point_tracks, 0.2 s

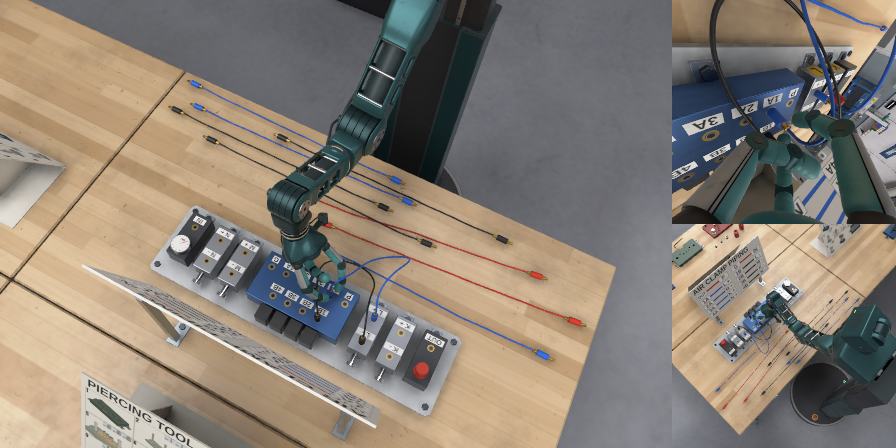R -16 137 1211, 44 82 37, 44 16 -88, 29, tips 0 29 107, 17 10 152, -17 10 152. Base. Camera 1233, 2 -44 -90
0: (300.7, 242.1, 1.167)
1: (322.1, 285.6, 1.233)
2: (332.3, 291.7, 1.190)
3: (0.000, 0.029, 0.107)
4: (0.017, 0.010, 0.152)
5: (-0.017, 0.010, 0.152)
base: (0.000, 0.000, 0.000)

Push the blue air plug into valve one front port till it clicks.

0: (298.7, 237.2, 1.162)
1: (320.4, 281.3, 1.227)
2: (330.6, 287.2, 1.184)
4: (0.018, 0.010, 0.152)
5: (-0.018, 0.010, 0.151)
